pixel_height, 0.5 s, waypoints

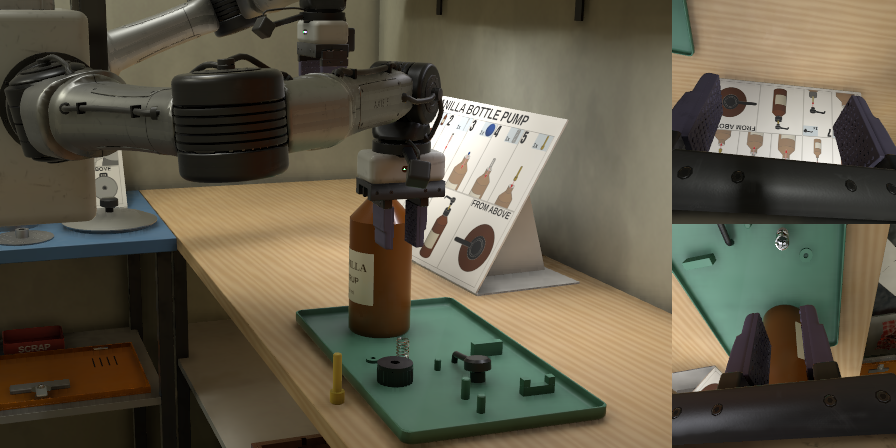R 79 280 1169, 0 100 0, -95 0 -31, 28. L -20 137 1537, 0 100 0, -33 0 94, 94. Base. Camera 443, 0 22 98, 100 -1 0

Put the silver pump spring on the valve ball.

R402311075500500500500 B500500500
